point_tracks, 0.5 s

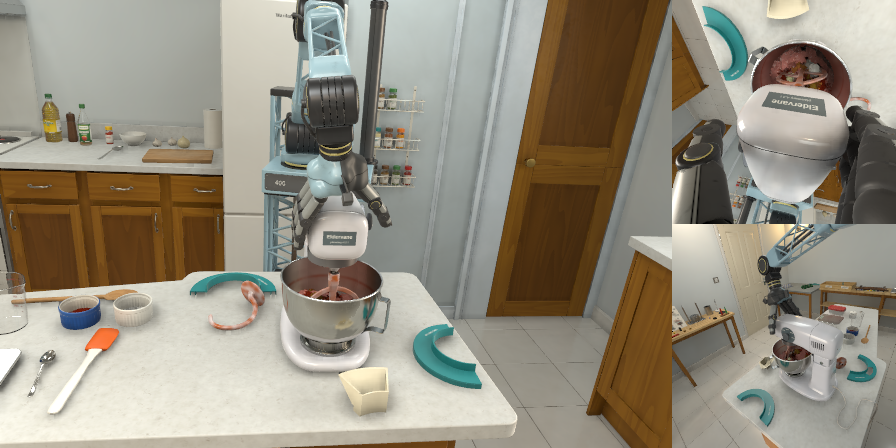R 10 2 1002, 6 75 66, -99 14 -7, 152, tips 0 -93 176, 30 91 178, 0 90 178, -30 91 178. Camera 675, 6 -93 -35
0: (336.7, 176.3, 0.923)
1: (381.2, 217.9, 1.009)
2: (298.1, 229.6, 0.996)
3: (0.000, -0.093, 0.176)
4: (0.030, 0.091, 0.178)
5: (0.000, 0.090, 0.178)
6: (-0.030, 0.091, 0.178)

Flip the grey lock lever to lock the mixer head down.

0: (334.4, 166.4, 0.960)
1: (378.0, 206.8, 1.045)
2: (297.9, 218.7, 1.034)
3: (0.000, -0.092, 0.176)
4: (0.030, 0.090, 0.178)
